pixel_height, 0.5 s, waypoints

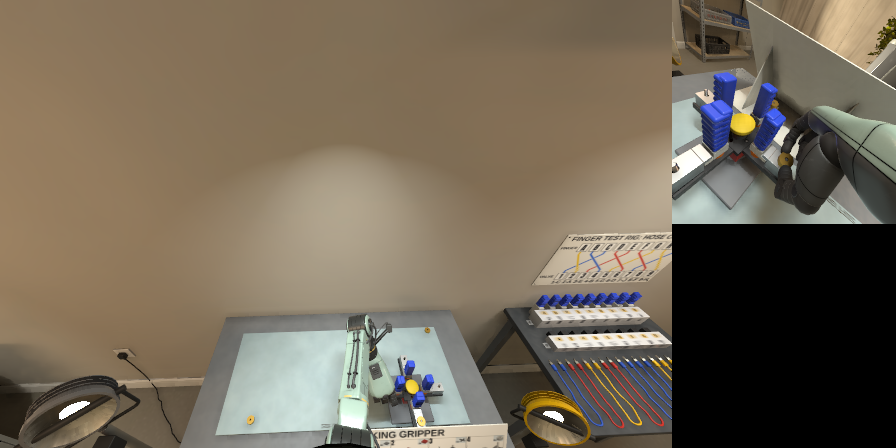R 168 963 333, 17 98 4, 28 0 -96, 7, tips 17 37 129, 27 72 131, 8 54 83, -14 50 75. Base. Camera 1071, 0 60 80, 100 0 0

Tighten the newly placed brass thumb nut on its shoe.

R384388108500500500506t506497499i498505500m500500500r500500500 B500500500
